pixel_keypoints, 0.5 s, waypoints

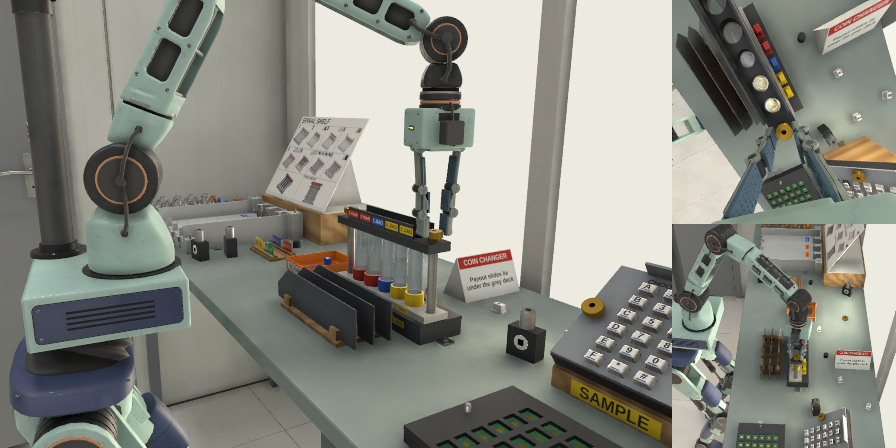R 161 -3 866, 0 98 22, 95 -6 30, 28. Base. Camera 383, 0 -98 -21

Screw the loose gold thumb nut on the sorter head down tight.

R600385499592494517602497483 B500500500
